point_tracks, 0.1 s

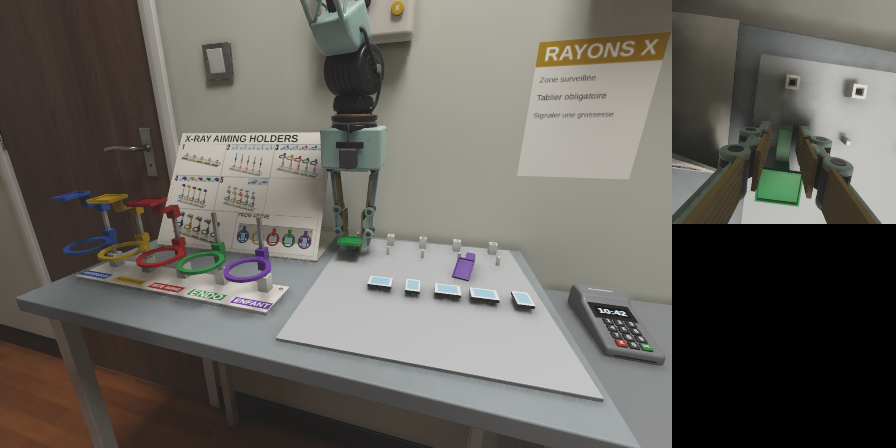R 41 34 687, 2 93 36, 96 8 -26, 32. Camera 284, -1 -95 -31
0: (353.3, 185.8, 0.644)
1: (342.1, 237.1, 0.694)
2: (364.9, 239.2, 0.680)

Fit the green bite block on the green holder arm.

0: (353.4, 185.7, 0.644)
1: (349.1, 237.6, 0.690)
2: (357.9, 238.4, 0.685)
